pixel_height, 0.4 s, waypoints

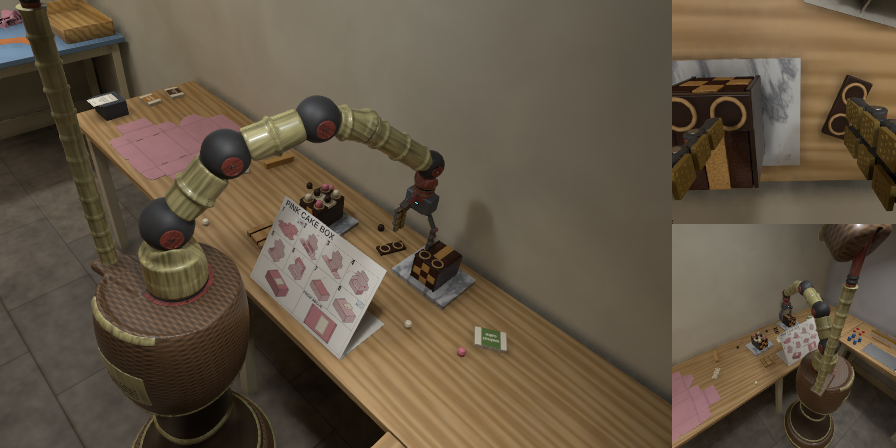R 322 1069 1204, -1 100 0, -70 0 71, 109. Base. Camera 1222, 4 65 76, 100 -7 0

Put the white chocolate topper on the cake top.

R380216167500484499500 B500500500
